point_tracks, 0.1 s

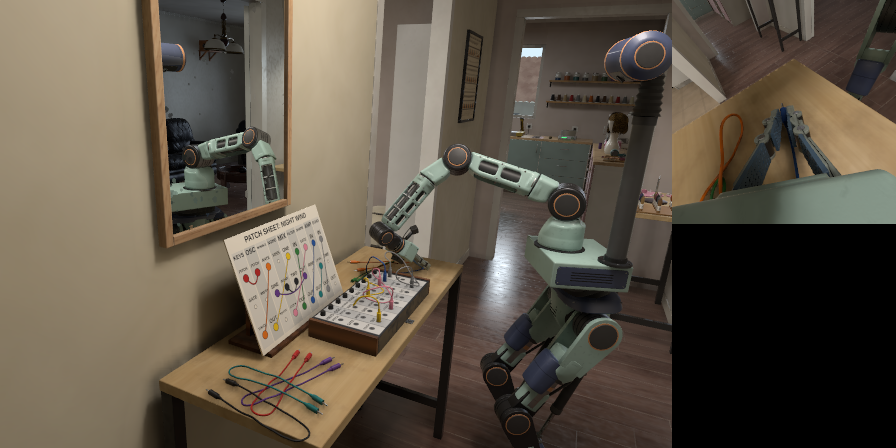R 331 154 1788, 63 43 65, 61 24 -76, 11. Base. Camera 1450, 3 -96 -28
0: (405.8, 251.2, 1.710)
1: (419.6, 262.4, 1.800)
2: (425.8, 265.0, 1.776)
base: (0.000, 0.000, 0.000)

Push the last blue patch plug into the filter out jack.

0: (405.9, 250.2, 1.709)
1: (420.6, 262.1, 1.795)
2: (424.6, 263.7, 1.780)
